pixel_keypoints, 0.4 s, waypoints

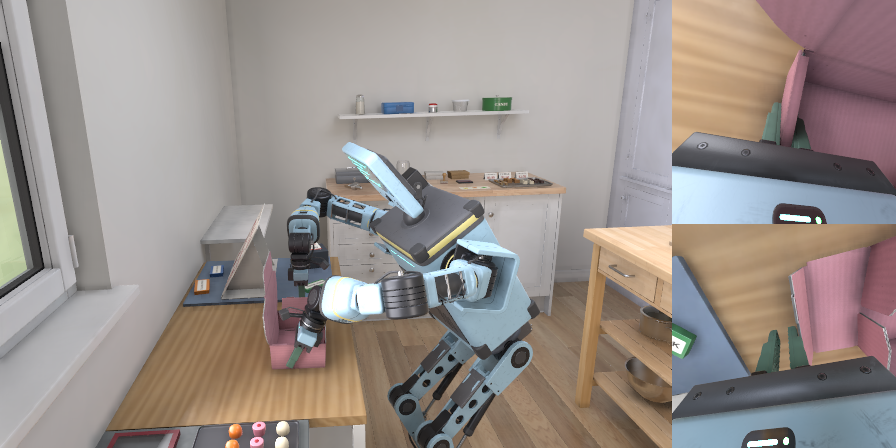R -118 263 1726, 2 96 27, 4 27 -96, 13. L -126 387 1398, -45 86 23, -3 -27 96, 10. Base. Camera 1567, -3 -96 -27

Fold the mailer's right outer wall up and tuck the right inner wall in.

R464563501466610496465614502 L473653501455701498454707504 B500500500
